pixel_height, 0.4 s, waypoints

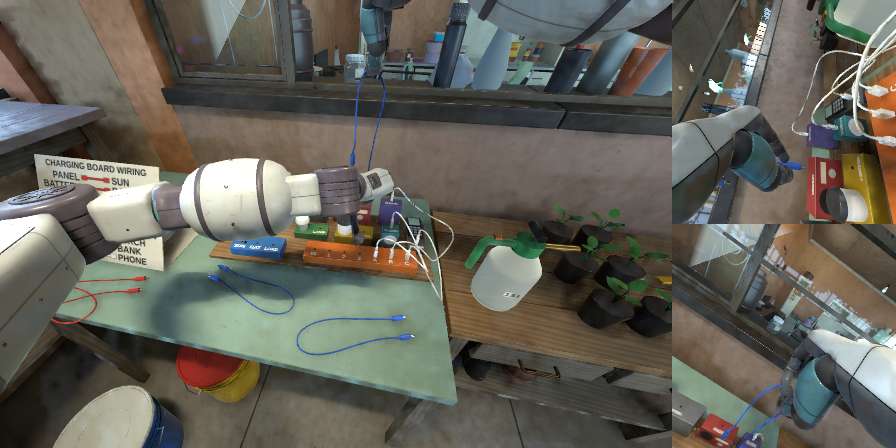R 75 91 579, 4 95 29, 13 -30 95, 0, tips 24 48 134, 28 64 136, 9 55 80. L 78 386 564, -15 70 70, -87 25 -43, 0, tips 21 -43 153, 24 -72 155, 9 -55 93. Base. Camera 586, 0 66 75, 100 0 0

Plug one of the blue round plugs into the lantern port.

R372068495500500500501t501505498i501496498m500500500 Lt501491497i500508498m500501493 B500500500
